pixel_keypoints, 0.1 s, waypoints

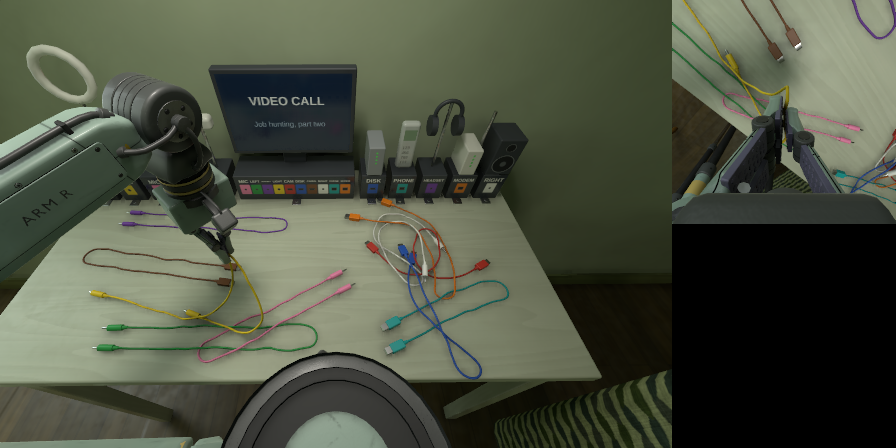R -194 41 491, -1 65 76, 69 -55 47, 2. Base. Head 0 50. Camera 574, 0 -65 -76

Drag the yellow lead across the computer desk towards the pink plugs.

R418501613428566597435558591 B499500500 E500499
